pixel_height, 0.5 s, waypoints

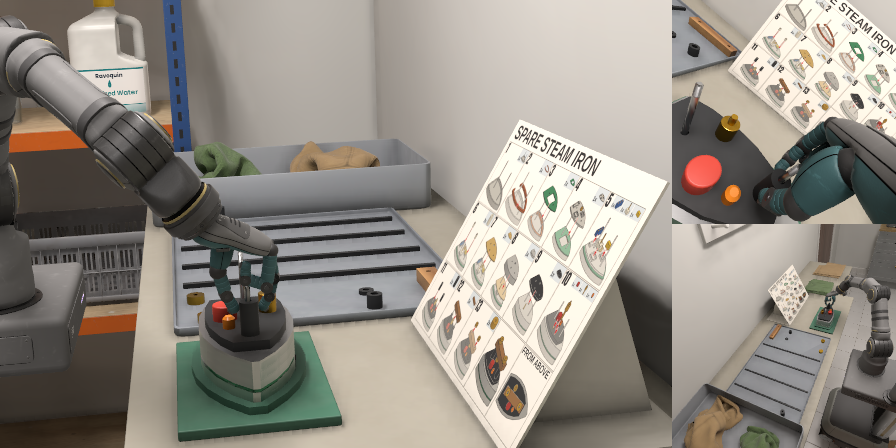R -110 354 1095, -2 99 16, 99 0 16, 11, tips 13 23 104, 13 56 105, 5 38 52. Base. Camera 467, -1 24 97, 100 4 0

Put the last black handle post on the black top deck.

R247302113500500500504t500497500i500503500m500499508 B500500500
